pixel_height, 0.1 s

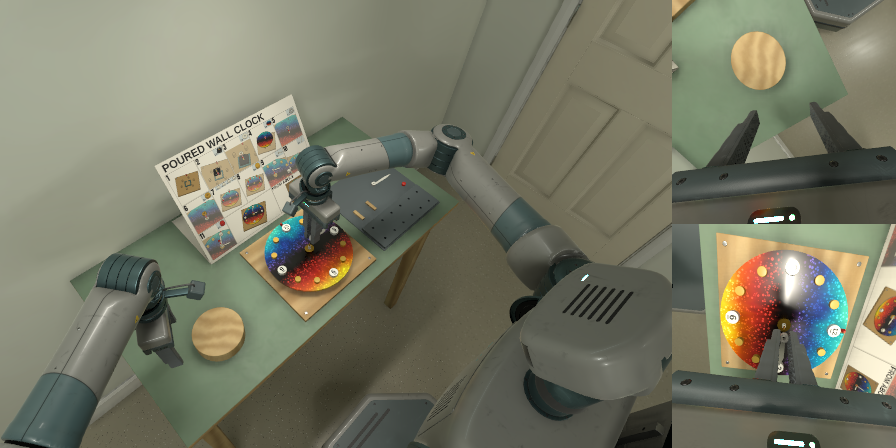R 10 891 599, 0 100 0, -70 0 72, 13. L -261 825 289, 0 100 0, 36 0 -93, 80. Base. Camera 980, 7 81 58, 100 -8 0

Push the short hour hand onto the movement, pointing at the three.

R311236084500499500487 L171339155 B500500500
